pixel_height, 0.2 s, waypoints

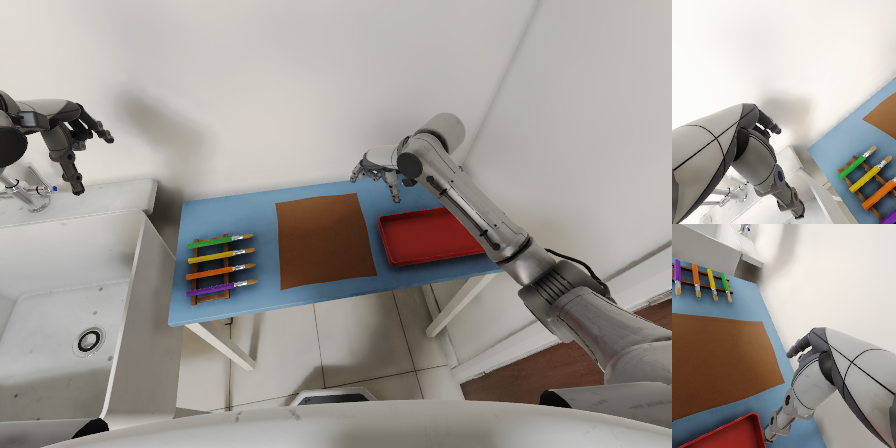R 95 602 508, 0 100 0, -81 0 59, 74, tips 9 -10 133, 17 112 134, 7 47 80, -11 43 72. L -420 395 398, 0 100 0, 6 0 -100, 74, tips 9 10 133, 16 -112 134, 6 -47 81, -11 -43 72. Base. Head -3 56. Camera 754, 0 83 56, 100 0 0

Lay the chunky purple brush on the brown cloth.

R374186154500499501490t501508501i499489502m500500500r501500500 L099166349500500500490t502492501i500510501m500500500r500500502 B500500500 E501500
